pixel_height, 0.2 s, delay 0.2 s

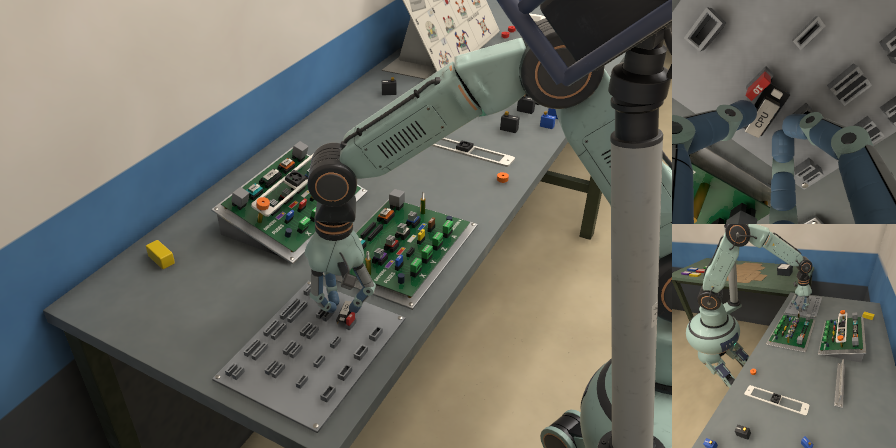R -47 792 870, -5 100 -2, -96 -4 27, 16, tips 0 -32 146, 7 4 146, -7 3 146. Base. Camera 820, -3 59 81, 100 6 0

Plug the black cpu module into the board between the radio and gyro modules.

R332292048498503495498t500500501i499500500m501500500 B500500500
